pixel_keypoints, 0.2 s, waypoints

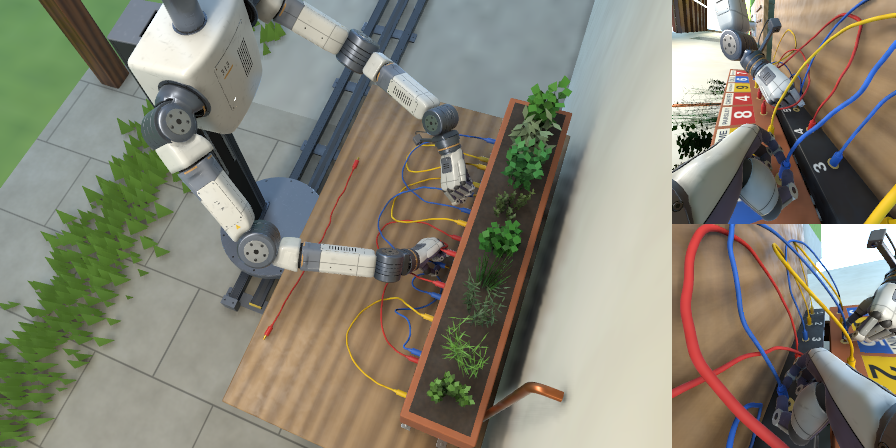R 291 112 1460, 69 51 52, 36 -86 36, 3, tips 17 33 108, 18 56 109, 6 45 62, -10 43 55, -22 42 51. L 359 -76 1429, 73 53 44, 40 -85 35, 3, tips 20 -33 107, 19 -57 108, 6 -45 62, -10 -43 56, -22 -42 50. Base. Camera 1422, -10 -42 -90

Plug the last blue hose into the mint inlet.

R580528499605564501606557499t502514492i503486491m500500500r499499500l500500500 L603419500633453499631460501t499495497i501505497m500500500r500500500l501500500 B500500500
